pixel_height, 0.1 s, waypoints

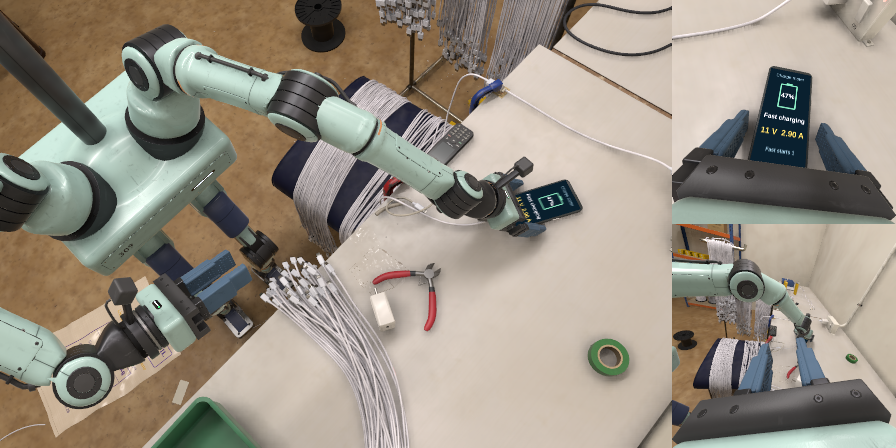R -223 667 228, 72 22 66, 69 -38 -62, 35. L 263 968 437, 67 71 19, 27 0 -96, 94. Camera 986, -11 91 40, 99 12 0

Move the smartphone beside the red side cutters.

R232269319501500500500 L524207016500500500465
